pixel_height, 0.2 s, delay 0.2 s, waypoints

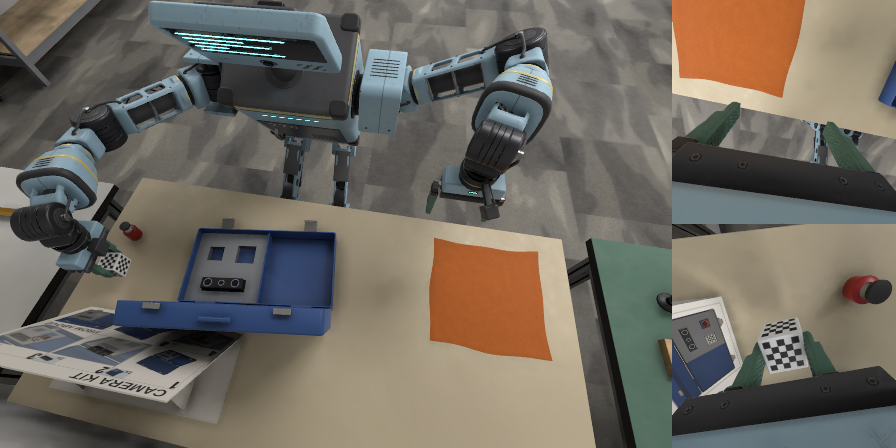R -594 735 313, 0 100 -1, 5 1 100, 48. L 250 616 376, 0 100 0, -98 0 19, 110. Base. Camera 823, -3 87 49, 100 3 0

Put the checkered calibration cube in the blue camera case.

R139253112500499500490 L456210207 B500500500
